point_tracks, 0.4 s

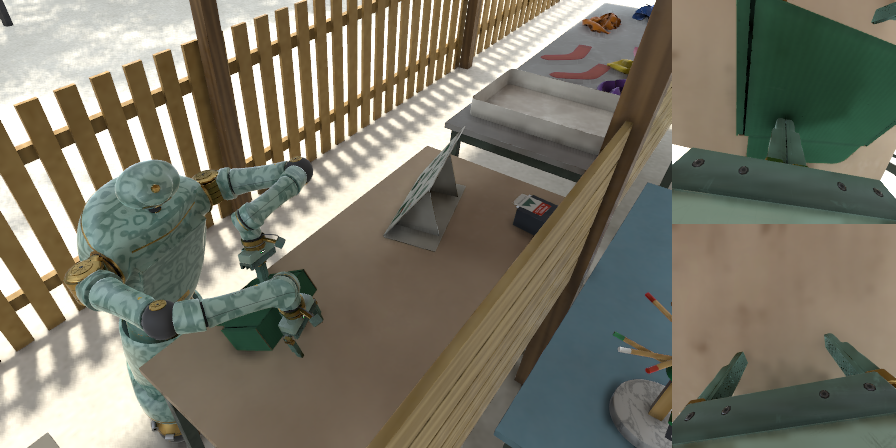R -74 307 1353, 28 69 67, -43 71 -56, 108. L -214 173 1467, 17 90 41, -51 43 -74, 0. Base. Camera 1178, -3 -76 -65
0: (293.7, 309.2, 1.274)
1: (318.7, 315.2, 1.389)
2: (297.5, 354.0, 1.318)
10: (254.2, 245.5, 1.418)
11: (261.6, 282.4, 1.460)
12: (265.7, 278.9, 1.475)
base: (0.000, 0.000, 0.000)

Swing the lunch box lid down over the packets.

0: (294.0, 309.5, 1.274)
1: (319.0, 315.5, 1.389)
2: (297.7, 354.3, 1.318)
10: (262.8, 250.5, 1.412)
11: (269.3, 287.8, 1.453)
12: (274.3, 283.3, 1.471)
